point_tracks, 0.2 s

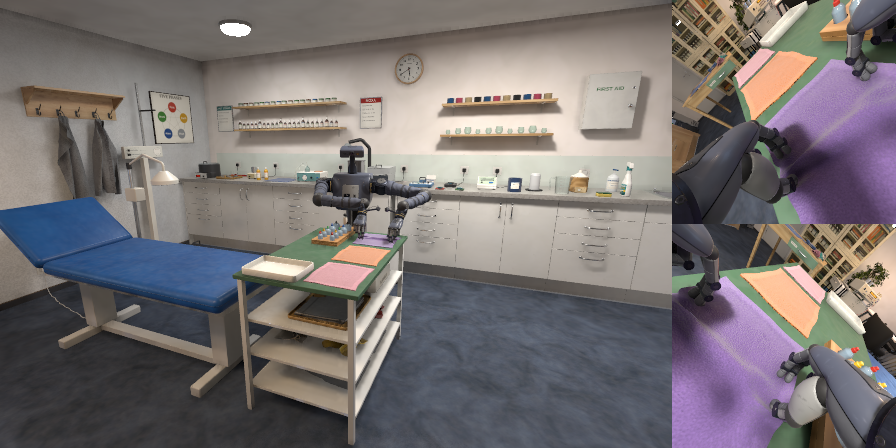R 167 79 2221, 0 98 22, -29 21 -93, 33, tips 15 23 124, 24 71 126, 6 71 126, -10 40 66, -22 39 59. L 350 98 2137, 0 97 22, 57 -18 80, 31, tips 15 -25 124, 24 -70 125, 6 -71 125, -10 -40 65, -21 -39 59. Base. Camera 625, -1 -97 -24
0: (361.3, 217.0, 2.195)
1: (361.9, 234.3, 2.246)
2: (360.1, 236.3, 2.197)
3: (0.015, 0.023, 0.124)
4: (0.024, 0.071, 0.126)
5: (0.006, 0.071, 0.126)
6: (-0.010, 0.040, 0.066)
7: (-0.022, 0.039, 0.059)
10: (392.2, 219.9, 2.111)
11: (393.3, 237.9, 2.158)
12: (389.7, 239.8, 2.117)
13: (0.015, -0.025, 0.124)
14: (0.024, -0.070, 0.125)
15: (0.006, -0.071, 0.125)
16: (-0.010, -0.040, 0.065)
17: (-0.021, -0.039, 0.059)
base: (0.000, 0.000, 0.000)

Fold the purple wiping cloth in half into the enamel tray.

0: (361.3, 217.4, 2.195)
1: (361.4, 235.3, 2.231)
2: (360.7, 236.0, 2.212)
3: (0.018, 0.054, 0.114)
4: (0.022, 0.056, 0.122)
5: (0.005, 0.056, 0.120)
6: (-0.010, 0.040, 0.063)
7: (-0.021, 0.040, 0.057)
10: (392.2, 220.3, 2.111)
11: (392.2, 238.9, 2.146)
12: (390.8, 239.6, 2.130)
13: (0.019, -0.059, 0.111)
14: (0.022, -0.054, 0.120)
15: (0.005, -0.056, 0.119)
16: (-0.010, -0.040, 0.063)
17: (-0.020, -0.039, 0.056)
